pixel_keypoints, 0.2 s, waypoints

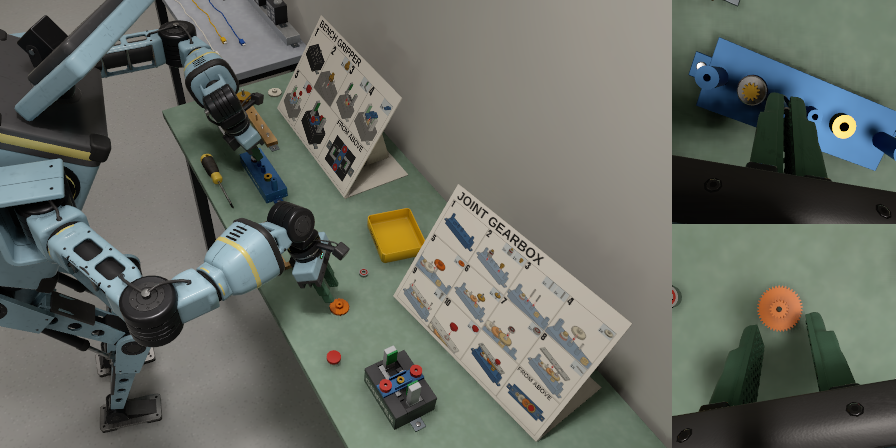R -13 140 1389, 36 70 62, -21 71 -67, 33. L -205 -179 1679, 28 48 83, 61 59 -54, 4. Base. Camera 1184, 0 -68 -74

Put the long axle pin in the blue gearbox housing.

R472539500496582500490610500 L402357504422401505419396502 B500500500
